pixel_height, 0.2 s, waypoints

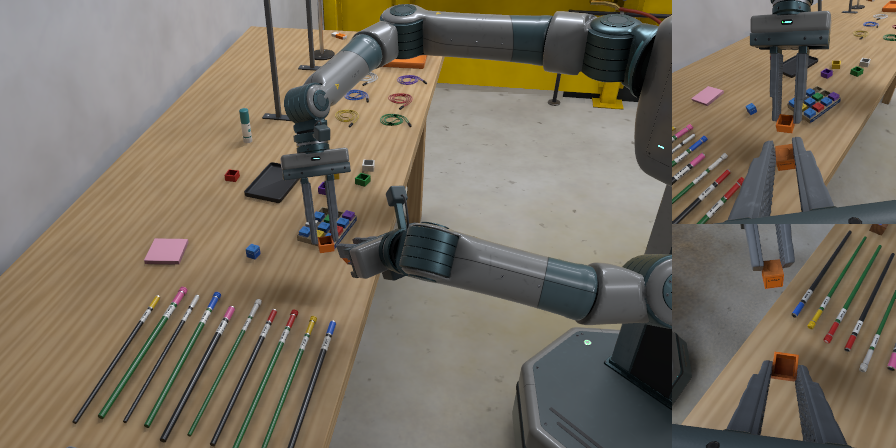R -53 760 978, 9 84 -53, -98 0 -17, 28. L -1 704 871, -42 54 73, 87 0 50, 21. Camera 866, -2 60 80, 100 4 0

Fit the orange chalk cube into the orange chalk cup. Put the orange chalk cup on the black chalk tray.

R334249114500474500488 L347249161500504500489
